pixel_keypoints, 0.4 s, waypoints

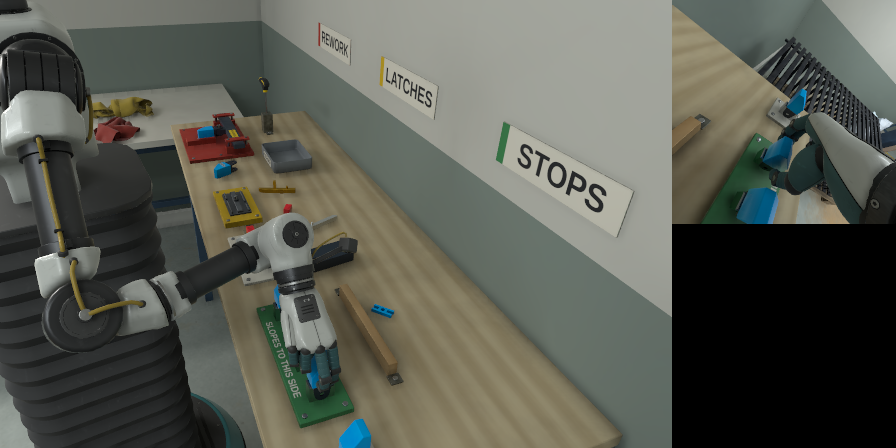R -27 236 830, 0 86 51, 37 47 -80, 41, tips 15 19 124, 24 75 125, 6 75 125, -10 40 63, -22 39 56. Base. Camera 710, 2 -85 -52

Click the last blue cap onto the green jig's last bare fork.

R481625496475689499489732493t500497500i500503500m500503500r500500503l500500503
